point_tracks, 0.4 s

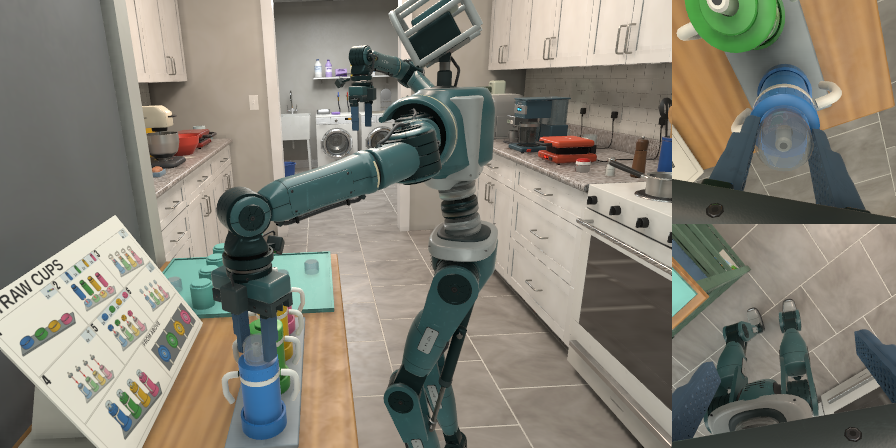R 85 -320 1500, 4 95 30, 39 -29 87, 110. L -117 183 689, 3 95 30, 85 13 -52, 40. Base. Camera 522, -3 -95 -30
0: (360.4, 85.1, 1.464)
1: (354.1, 126.0, 1.443)
2: (367.8, 121.9, 1.557)
10: (248.7, 271.5, 0.653)
11: (271.5, 351.7, 0.673)
12: (241.0, 340.8, 0.704)
base: (0.000, 0.000, 0.000)

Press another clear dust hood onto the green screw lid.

0: (360.4, 85.2, 1.464)
1: (354.1, 126.1, 1.443)
2: (367.8, 121.9, 1.557)
10: (248.7, 271.6, 0.653)
11: (275.3, 353.1, 0.670)
12: (237.7, 339.7, 0.708)
